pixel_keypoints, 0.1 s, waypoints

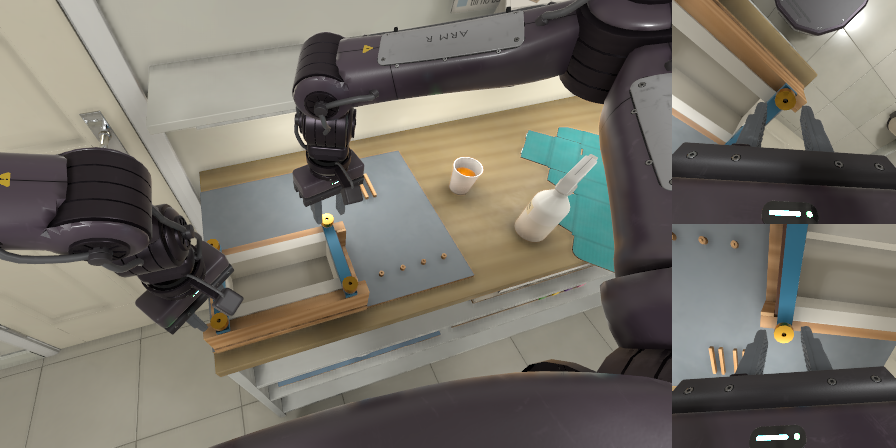R -13 -23 625, -1 57 82, -88 38 -28, 38. L -195 136 512, 1 57 82, -57 68 -47, 38. Base. Head -16 54. Camera 651, 0 -59 -81

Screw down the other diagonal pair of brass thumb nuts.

R498423468505474484488505465 L340579487366655487379602496 B500500500 E501499
